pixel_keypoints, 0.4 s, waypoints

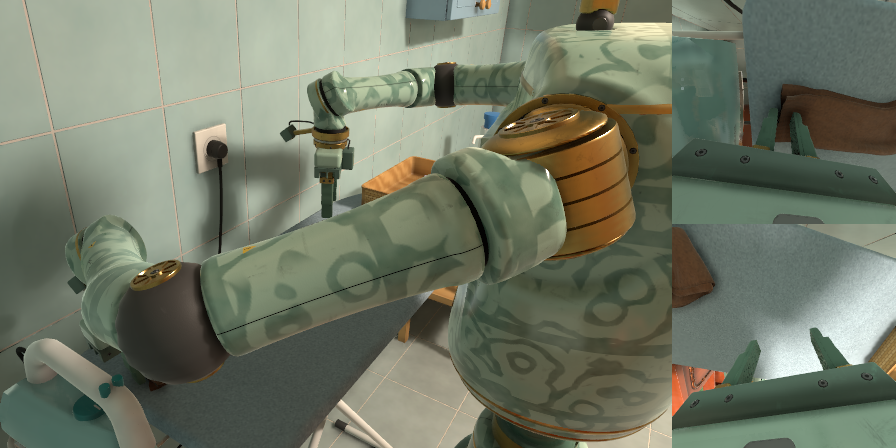R -13 -42 1007, -2 89 45, 9 -45 89, 70. L -275 211 741, 4 85 53, 67 -42 61, 19. Base. Camera 1416, 3 -90 -44

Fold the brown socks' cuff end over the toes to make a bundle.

R493380501 L302618520331702512316716526 B500500499
